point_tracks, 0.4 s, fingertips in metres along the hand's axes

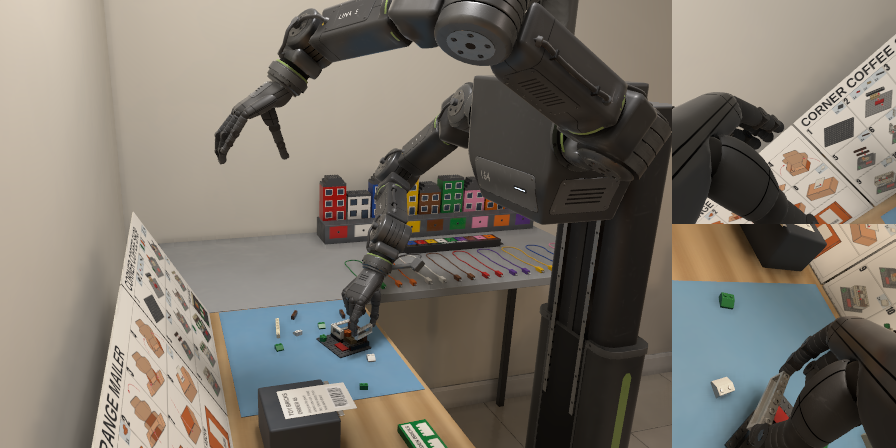R 57 212 1205, -1 96 29, -68 20 -71, 29, tips 12 11 104, 13 67 105, 5 38 53, -8 36 47, -18 35 43. L -131 -110 927, -1 96 29, 96 -7 27, 81, tips 13 10 103, 18 -89 104, 3 -90 105, -11 -90 102, -24 -88 86. Base. Camera 1412, 1 -96 -29
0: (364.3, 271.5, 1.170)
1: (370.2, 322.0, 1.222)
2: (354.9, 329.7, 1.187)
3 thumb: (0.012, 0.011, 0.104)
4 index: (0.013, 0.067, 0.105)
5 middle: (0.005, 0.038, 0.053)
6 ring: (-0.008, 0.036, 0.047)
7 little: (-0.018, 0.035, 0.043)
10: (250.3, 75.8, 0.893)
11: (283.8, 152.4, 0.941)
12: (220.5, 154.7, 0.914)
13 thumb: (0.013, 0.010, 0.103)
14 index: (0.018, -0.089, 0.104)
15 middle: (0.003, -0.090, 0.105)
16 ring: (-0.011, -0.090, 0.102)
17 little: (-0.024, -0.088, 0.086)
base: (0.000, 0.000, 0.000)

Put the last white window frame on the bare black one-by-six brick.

0: (360.3, 270.1, 1.189)
1: (365.3, 321.8, 1.232)
2: (352.3, 325.5, 1.215)
3 thumb: (0.013, 0.022, 0.103)
4 index: (0.013, 0.057, 0.105)
6 ring: (-0.008, 0.035, 0.048)
10: (250.3, 75.8, 0.893)
11: (283.8, 152.5, 0.941)
12: (220.5, 154.8, 0.914)
